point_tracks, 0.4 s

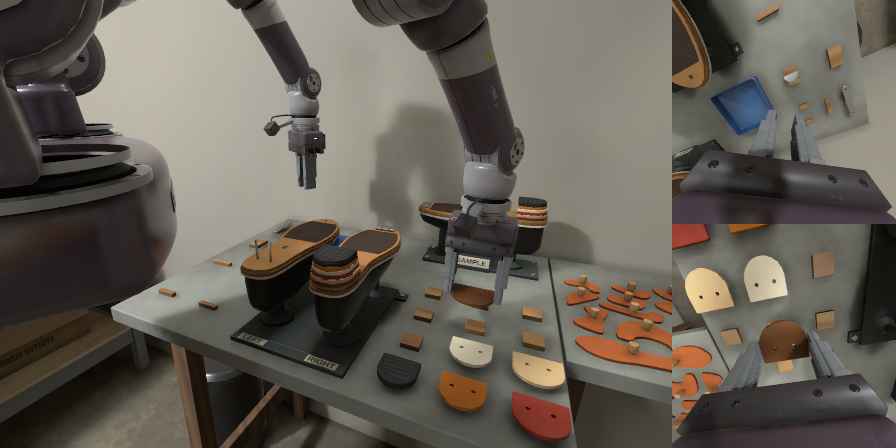R 223 105 577, -1 95 32, -90 -15 42, 64. L -71 -100 860, 1 95 33, -49 -28 83, 24. Base. Camera 359, -1 -95 -32
0: (482.5, 217.4, 0.539)
1: (500.6, 293.8, 0.559)
2: (445.8, 282.2, 0.594)
10: (303.9, 130.6, 0.821)
11: (302.1, 180.0, 0.878)
12: (309.7, 183.3, 0.842)
base: (0.000, 0.000, 0.000)

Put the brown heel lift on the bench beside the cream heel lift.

0: (482.5, 249.5, 0.554)
1: (497.2, 321.6, 0.577)
2: (450.2, 310.4, 0.608)
10: (304.0, 130.6, 0.821)
11: (302.1, 180.0, 0.878)
12: (309.7, 183.3, 0.842)
